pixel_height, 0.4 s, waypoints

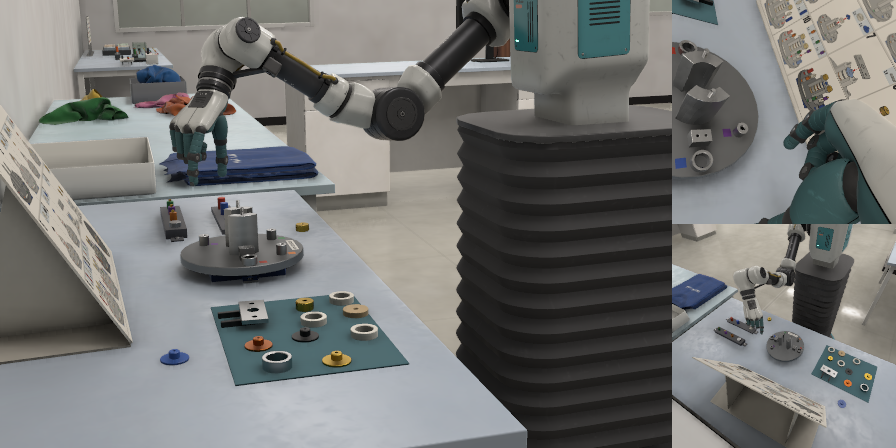R -221 277 1440, 0 100 0, -42 0 -91, 48, tips 15 4 126, 15 90 125, 6 44 74, -10 40 66, -22 39 60. Base. Camera 407, -1 25 97, 100 2 0

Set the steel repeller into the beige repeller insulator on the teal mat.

R196185102500518501482t501511483i501481482m500500500r500500500l500500500 B500500500
